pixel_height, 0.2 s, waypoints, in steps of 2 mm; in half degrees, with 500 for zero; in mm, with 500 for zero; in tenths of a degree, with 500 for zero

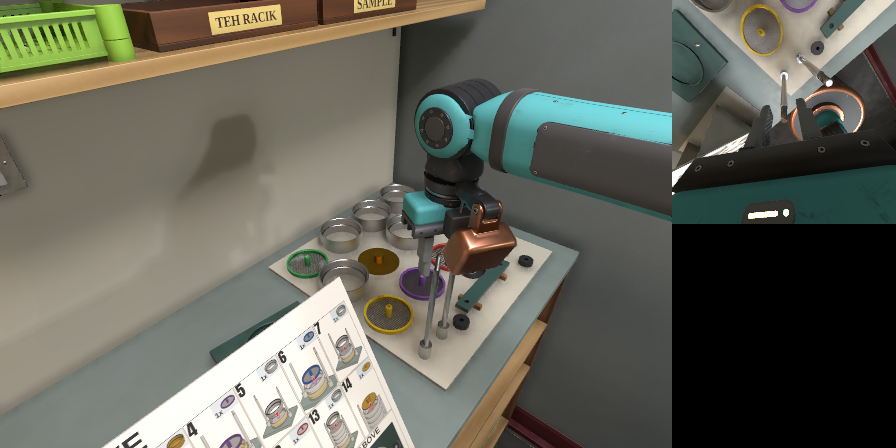R 142 383 454, 0 100 0, 97 0 24, 34. Base. Camera 1407, -2 56 83, 100 3 0

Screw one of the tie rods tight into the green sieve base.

R434285489501500500500 B500500500
